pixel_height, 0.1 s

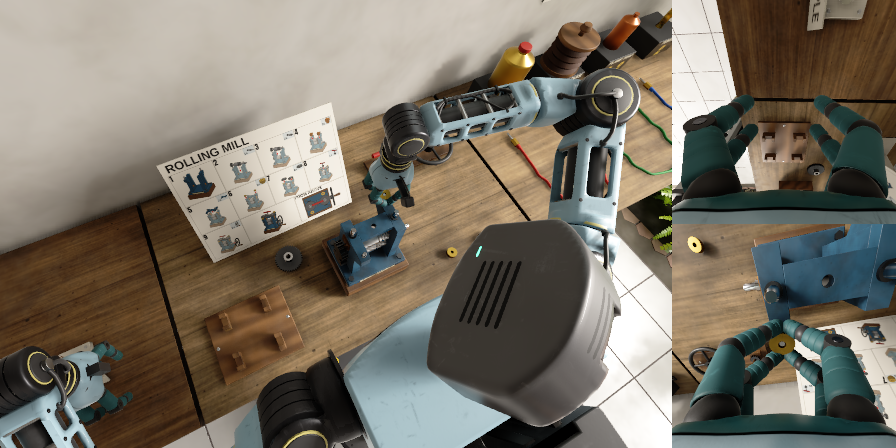R 131 683 375, 0 100 0, -96 0 -29, 0, tips 19 -7 130, 19 6 129, -19 7 130, -19 -7 130. L -387 715 -5, 0 100 0, -44 0 90, 61, tips 19 39 131, 19 -39 131, -19 -39 131, -19 39 131. Base. Camera 915, 3 91 40, 100 -4 0

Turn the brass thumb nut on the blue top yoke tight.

R383194232499579500500t500501500i500500500m500499500r500501500 L110380201500500500501t500500500i500500500m500500499r500500500 B500500500
